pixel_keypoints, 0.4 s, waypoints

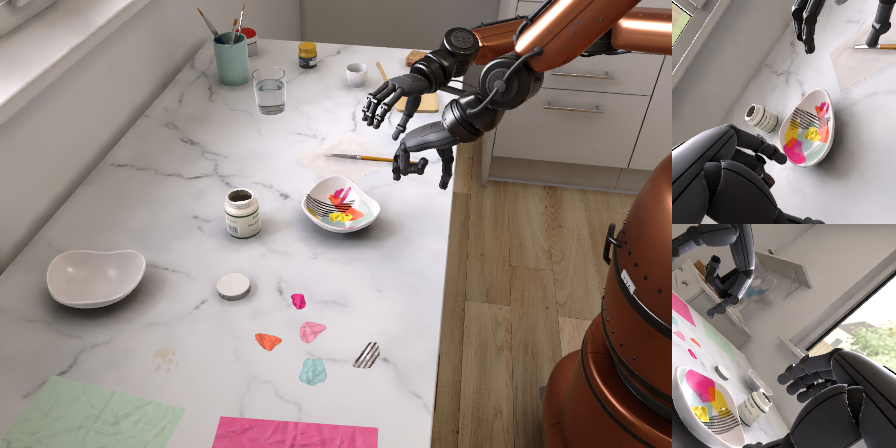R 88 -168 1102, -46 88 12, -56 -18 -81, 60, tips 13 3 104, 18 75 105, 3 75 105, -10 76 102. L 130 -70 972, -1 78 63, 95 20 -23, 40, tips 12 -3 104, 12 -76 105, 5 -37 63, -8 -34 55. Camera 688, -1 -78 -63

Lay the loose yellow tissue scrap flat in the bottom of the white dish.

done
